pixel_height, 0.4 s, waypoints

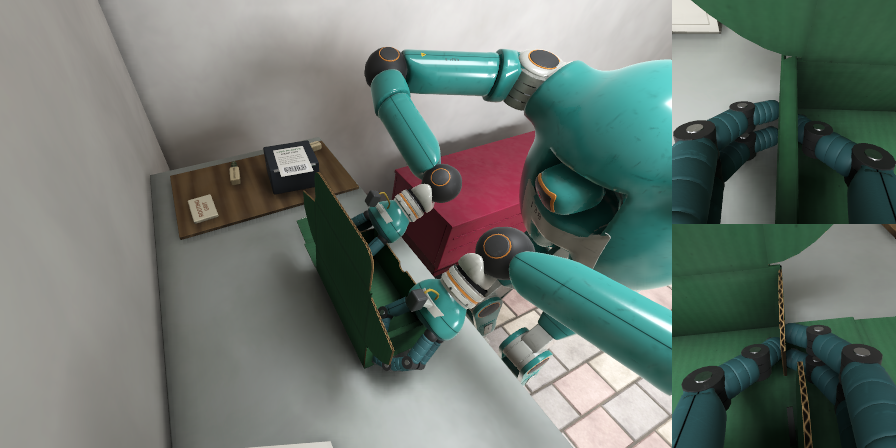R 7 496 427, -81 52 -28, -33 0 94, 0, tips 0 -7 145, 12 6 146, -12 7 147. L 70 501 228, -67 69 -27, -38 0 93, 3, tips 0 11 143, 12 -10 144, -12 -10 144. Base. Camera 530, 0 70 72, 100 0 0

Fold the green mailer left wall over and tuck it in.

R339254025502500502500t500528482i500474486m500476486 L379353021497499504497t500475485i500516492m500516492 B500500500
